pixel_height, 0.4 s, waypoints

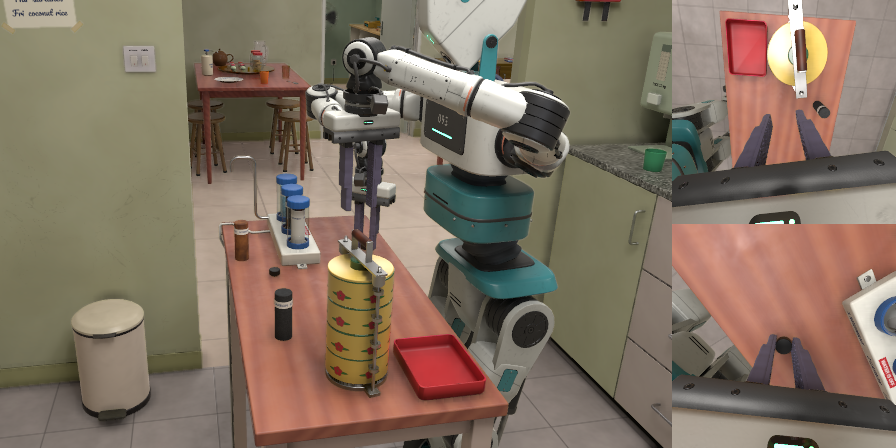R 94 635 1526, 0 100 0, -89 0 46, 25. L 53 384 1125, 0 100 0, -91 0 -42, 40. Base. Camera 682, 1 36 93, 100 -3 0

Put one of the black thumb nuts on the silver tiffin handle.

R365243047500500500494 L358201298 B500500575
